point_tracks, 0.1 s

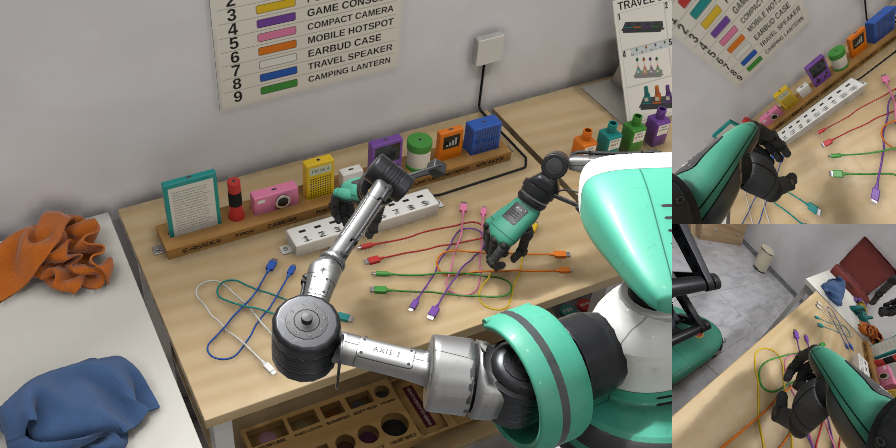R 334 81 1824, 0 74 68, -82 38 -42, 7, tips 18 31 106, 18 63 108, 6 44 74, -10 40 66, -21 39 60. L 52 3 1690, -2 74 67, 42 62 -67, 24, tips 15 -28 124, 21 -66 126, 4 -67 125, -12 -67 122, -28 -69 109. Base. Camera 1324, 1 -74 -67
0: (513.5, 218.8, 1.743)
1: (510.6, 261.3, 1.829)
2: (500.3, 266.8, 1.818)
3: (0.018, 0.031, 0.106)
4: (0.018, 0.063, 0.108)
5: (0.006, 0.044, 0.074)
6: (-0.010, 0.040, 0.066)
7: (-0.021, 0.039, 0.060)
10: (366.1, 173.2, 1.610)
11: (368.9, 232.1, 1.675)
12: (358.3, 217.2, 1.705)
13: (0.015, -0.028, 0.124)
14: (0.021, -0.066, 0.126)
15: (0.004, -0.067, 0.125)
16: (-0.012, -0.067, 0.122)
17: (-0.028, -0.069, 0.109)
base: (0.000, 0.000, 0.000)

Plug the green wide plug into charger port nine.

0: (513.5, 228.5, 1.753)
1: (510.7, 270.3, 1.840)
2: (500.4, 275.9, 1.828)
4: (0.018, 0.063, 0.107)
6: (-0.010, 0.041, 0.066)
10: (366.1, 173.1, 1.610)
11: (369.0, 232.1, 1.675)
12: (358.4, 217.1, 1.705)
13: (0.015, -0.027, 0.125)
14: (0.021, -0.066, 0.125)
16: (-0.012, -0.068, 0.122)
